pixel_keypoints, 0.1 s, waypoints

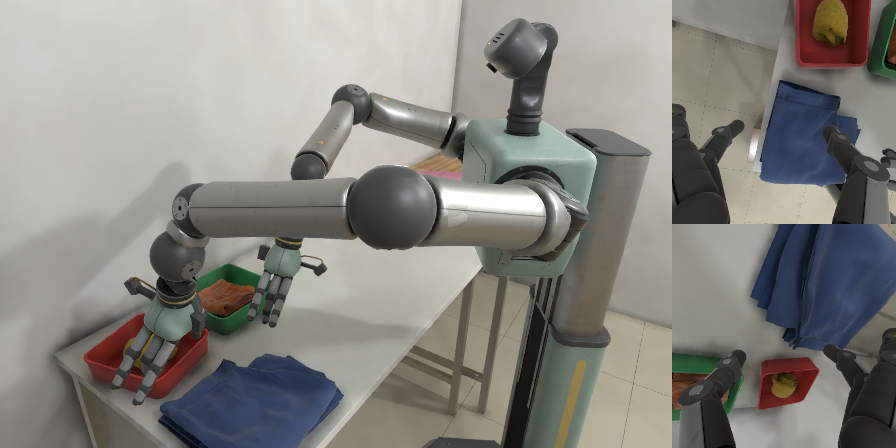R -142 185 1032, -25 95 19, -10 18 -98, 91, tips 0 -54 145, 23 103 129, 0 54 147, -23 102 129. L -283 224 811, -23 77 60, 45 -46 76, 92, tips 0 55 145, 23 -102 129, 0 -54 147, -23 -103 129. Base. Camera 764, 0 -91 -41

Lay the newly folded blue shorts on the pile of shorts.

R463548525450605535452641507t500482501i500499500m500519500r500500500 L345606485371637502312720468t500518500i500500500m500481499r500499499 B500500500
